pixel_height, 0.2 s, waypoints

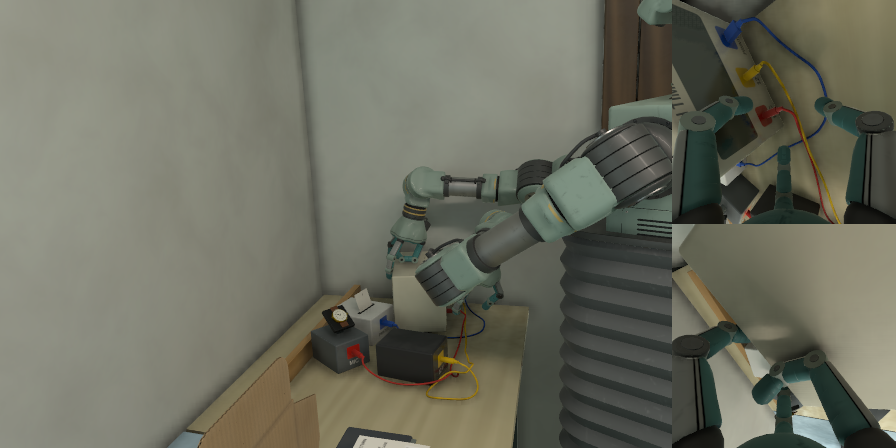R 130 492 1450, -27 96 3, 39 14 -91, 59, tips 0 -42 139, -18 -10 95, -43 25 146. L 283 547 1345, -24 86 44, 94 31 -10, 79, tips 0 47 146, 41 -24 146, -41 -24 147. Base. Camera 625, -2 24 97, 100 8 0

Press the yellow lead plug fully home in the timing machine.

R399270132500501500485t500506499i500500500m501500501 L464300104484504493502t500502500i500500500m499499500 B500500500
